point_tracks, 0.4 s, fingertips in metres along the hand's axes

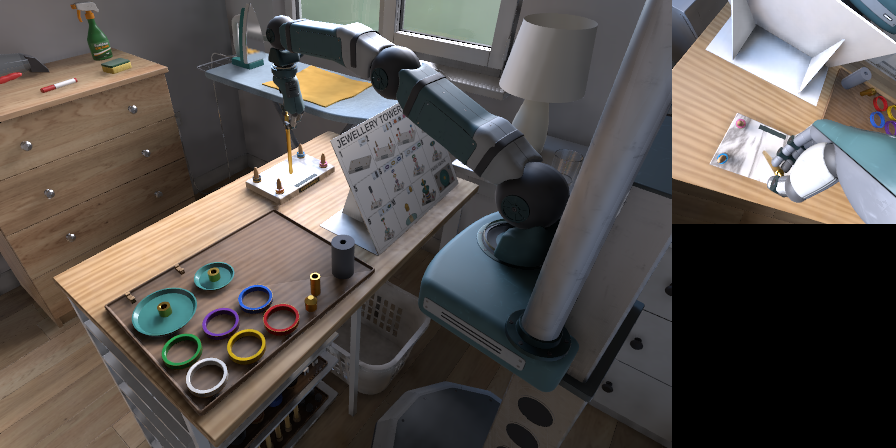R -137 -299 1217, -33 29 90, 40 90 -15, 13, tips 15 33 124, 24 59 126, 6 63 125. Base. Camera 1534, 0 -79 -61
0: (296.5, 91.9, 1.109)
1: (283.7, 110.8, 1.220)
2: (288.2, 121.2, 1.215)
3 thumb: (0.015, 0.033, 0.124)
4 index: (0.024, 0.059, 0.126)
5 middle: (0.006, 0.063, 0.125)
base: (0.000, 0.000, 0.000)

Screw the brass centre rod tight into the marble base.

0: (293.9, 92.8, 1.106)
1: (284.9, 112.9, 1.219)
2: (287.1, 119.3, 1.215)
3 thumb: (0.016, 0.043, 0.121)
4 index: (0.023, 0.053, 0.124)
5 middle: (0.006, 0.057, 0.123)
